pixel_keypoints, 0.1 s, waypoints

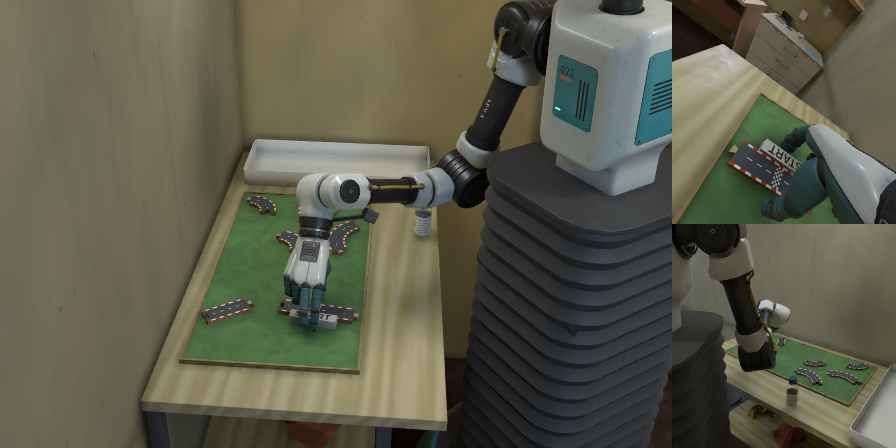R -38 162 1503, 0 85 52, -21 51 -84, 79, tips 15 0 124, 24 94 126, 6 93 125, -10 40 66, -21 39 60. Base. Camera 1636, 1 -85 -52

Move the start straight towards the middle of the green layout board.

R478552502485606502473653502i500500500m500500500r499500500l500500500 B500500500
